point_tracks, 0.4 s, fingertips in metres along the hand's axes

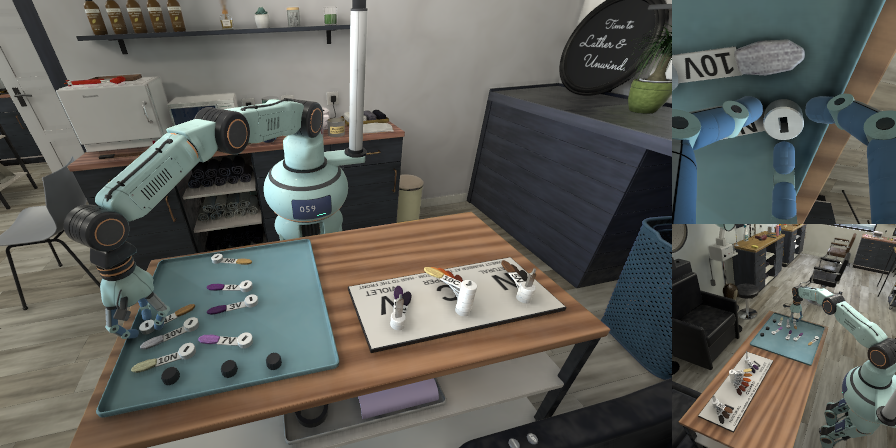R -419 219 700, 3 85 53, -100 -2 9, 37, tips 0 -27 146, 23 14 146, -23 13 146. Base. Camera 567, -3 -85 -53
0: (124.4, 281.6, 0.637)
1: (157.3, 323.1, 0.698)
2: (132.7, 321.8, 0.703)
3 thumb: (0.000, -0.027, 0.146)
4 index: (0.023, 0.014, 0.146)
5 middle: (-0.023, 0.013, 0.146)
base: (0.000, 0.000, 0.000)

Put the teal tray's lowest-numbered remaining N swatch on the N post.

0: (124.7, 282.4, 0.638)
1: (156.5, 323.7, 0.699)
2: (134.0, 322.5, 0.704)
3 thumb: (0.000, -0.022, 0.146)
4 index: (0.020, 0.012, 0.146)
5 middle: (-0.019, 0.011, 0.146)
